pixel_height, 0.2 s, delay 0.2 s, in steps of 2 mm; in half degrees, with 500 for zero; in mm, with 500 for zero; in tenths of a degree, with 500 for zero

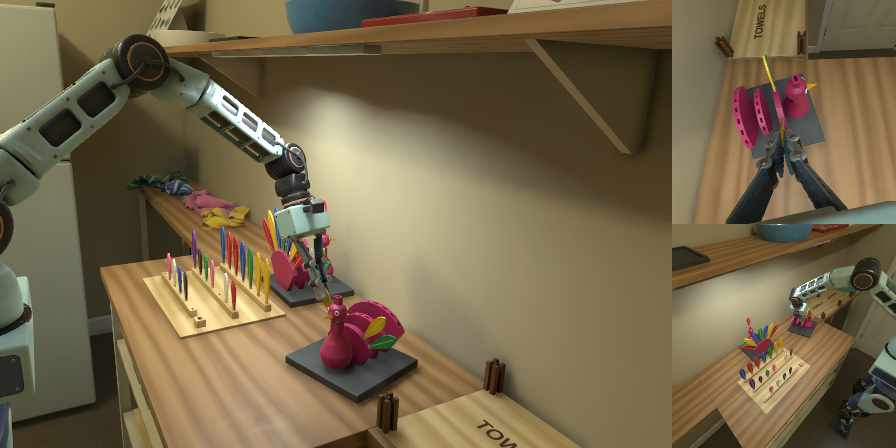R -13 439 1034, 31 90 -30, -69 0 -72, 3. Base. Camera 1436, 1 27 96, 100 -3 0

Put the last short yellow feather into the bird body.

R324294494500500500497 B500500500
